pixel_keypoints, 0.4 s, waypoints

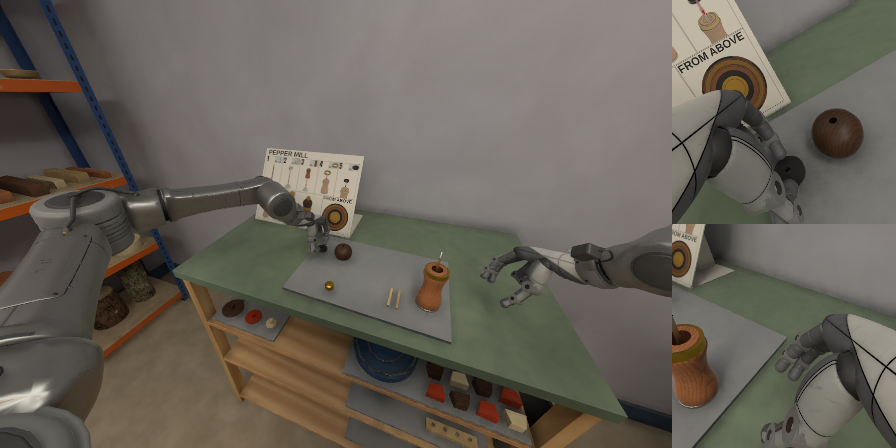R 351 138 486, -44 73 51, 16 -50 85, 56, tips 13 15 134, 26 87 136, 7 86 135, -11 44 71. L -46 75 720, 20 89 42, -44 46 -77, 14, tips 16 -29 122, 18 -71 124, 7 -48 71, -11 -45 63. Base. Head 17 30. Camera 459, 0 -87 -50

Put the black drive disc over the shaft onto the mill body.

R711537499667611505653577494t500499500i500500500m500500500r500500500 L488455407494514419498510405t500496499i501504499m500500501r500500500 B500500500
